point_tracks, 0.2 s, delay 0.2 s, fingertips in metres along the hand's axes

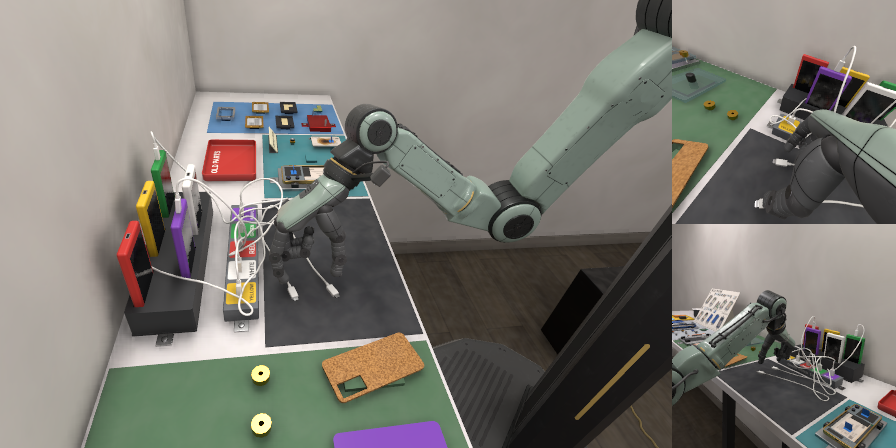R -46 82 673, 7 94 33, -99 12 -12, 47, tips 20 11 148, 20 101 149, 8 52 89, -13 49 80. Base. Camera 532, 9 -79 -61
0: (301.6, 203.9, 0.633)
1: (327.6, 267.8, 0.677)
2: (289.1, 273.0, 0.669)
3 thumb: (0.020, 0.011, 0.148)
4 index: (0.020, 0.101, 0.149)
5 middle: (0.008, 0.052, 0.089)
6 ring: (-0.013, 0.049, 0.080)
base: (0.000, 0.000, 0.000)

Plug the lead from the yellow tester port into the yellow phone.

0: (294.2, 204.5, 0.633)
1: (318.5, 268.2, 0.678)
2: (285.3, 274.0, 0.666)
3 thumb: (0.020, 0.018, 0.137)
4 index: (0.021, 0.094, 0.137)
5 middle: (0.008, 0.052, 0.090)
